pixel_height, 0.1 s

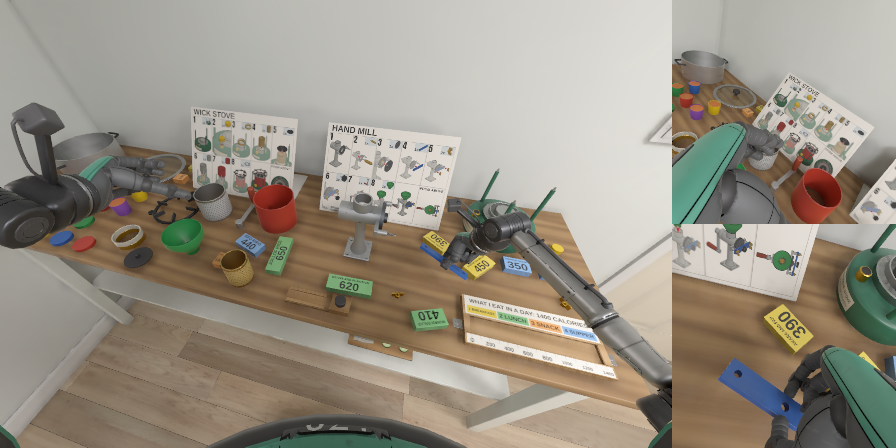R 288 575 412, -42 89 -16, 46 36 81, 10, tips 18 29 107, 18 64 108, 6 45 63, -10 43 56, -22 42 51. L -303 282 387, 58 57 58, 71 1 -71, 96, tips 15 12 123, 21 -106 124, 4 -106 125, -13 -107 122, -28 -104 102. Base. Head 0 46. Camera 649, 0 72 70, 100 0 0

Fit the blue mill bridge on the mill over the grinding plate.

R439258085491512513490t501512494i502487493m500500500r500500500l500500500 L169179367 B500500500
